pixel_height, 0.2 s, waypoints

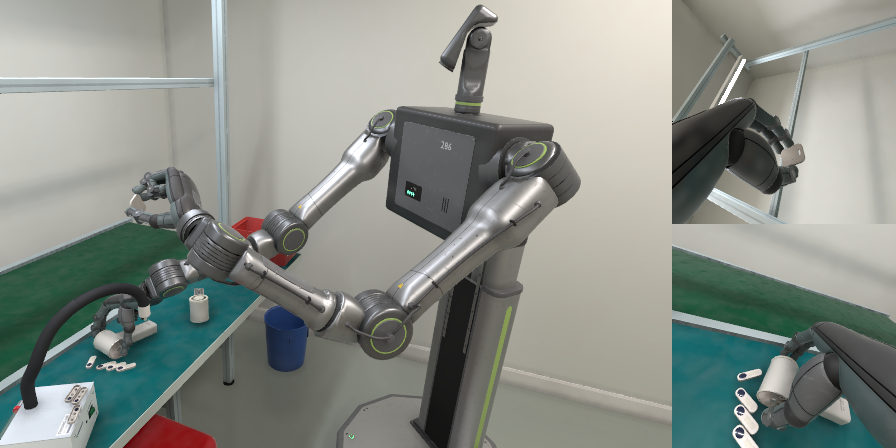R -530 693 904, -24 95 -21, -85 -10 52, 87, tips 18 3 148, 28 109 149, 8 108 149, -12 47 74, -26 47 67. L -359 264 767, -96 14 24, -12 58 -81, 26, tips 18 -31 148, 28 -74 150, 7 -75 149, -12 -51 69, -26 -49 62. Camera 731, 2 35 94, 100 -7 0

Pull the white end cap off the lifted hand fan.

R111338043500500500497t500501500i500498500m500498500r500501503l500500502 L139200467500500500485t501492499i499505499m500501500r500500500l500500500
